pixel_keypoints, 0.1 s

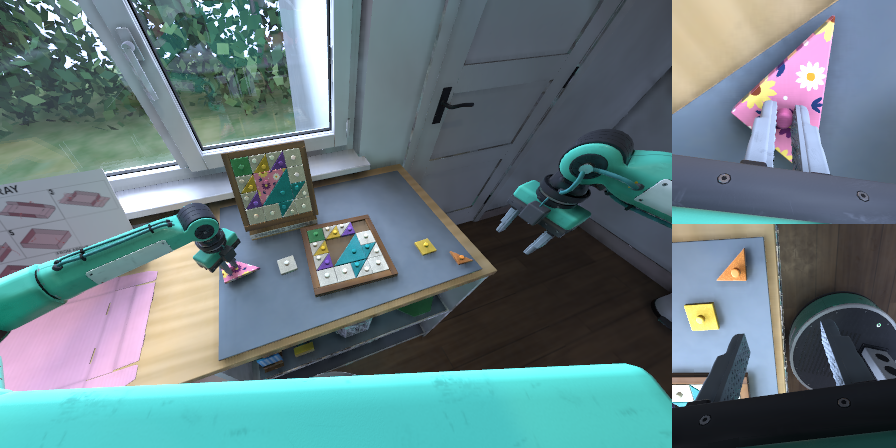R 415 31 515, 0 66 75, 43 67 -60, 60. L -320 132 682, 1 66 75, 42 -69 59, 13. Base. Head -2 49. Camera 1401, 0 -66 -75

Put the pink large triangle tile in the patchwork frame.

R716460499 L381520477400552476394561484 B500500500 E500500
